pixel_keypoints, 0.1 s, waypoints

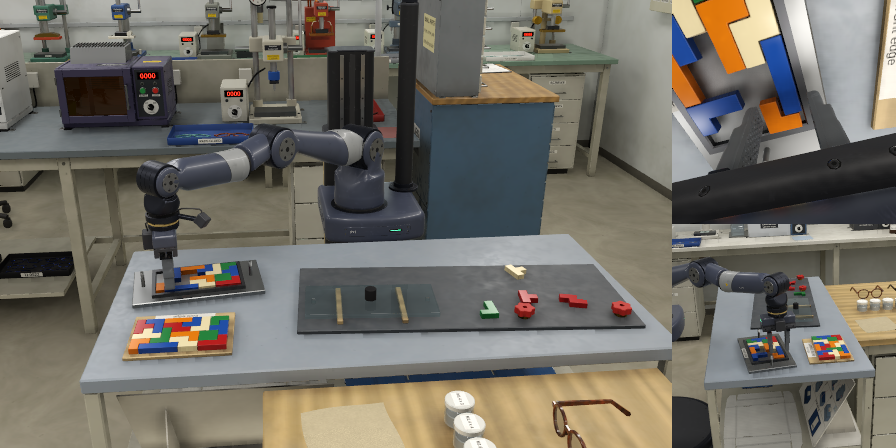R -358 116 1486, 0 93 38, 23 37 -90, 44. Base. Camera 716, 0 -92 -38

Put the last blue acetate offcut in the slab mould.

R329502501329569500329589500 B500499500
